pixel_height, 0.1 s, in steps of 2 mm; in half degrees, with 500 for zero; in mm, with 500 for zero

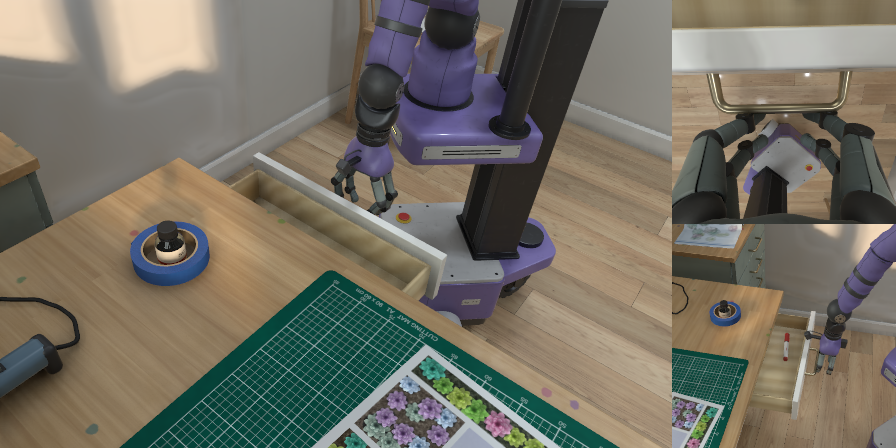R 89 718 867, -5 100 -6, -79 0 62, 40, tips 18 -28 147, 18 29 147, -18 28 147, -18 -28 147. Camera 1373, 4 66 75, 100 -6 0

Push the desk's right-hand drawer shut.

R343220326492500506499t501499500i500498500m500500500r500500500
